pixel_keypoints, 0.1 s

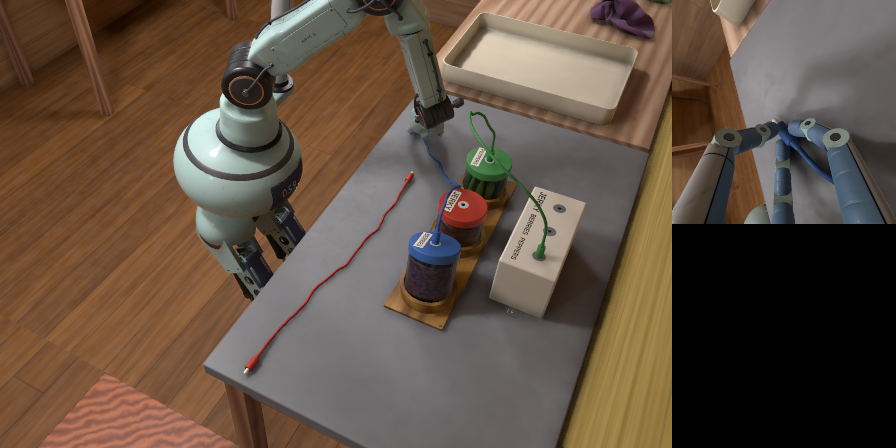R 242 -270 1790, 3 0 100, -3 100 0, 14, tips 0 -15 146, 14 6 147, -13 6 147. Base. Camera 1106, 0 -70 -71

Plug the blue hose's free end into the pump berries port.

R591342501586342501586364501t500500500i499504501m501503501 B500500500
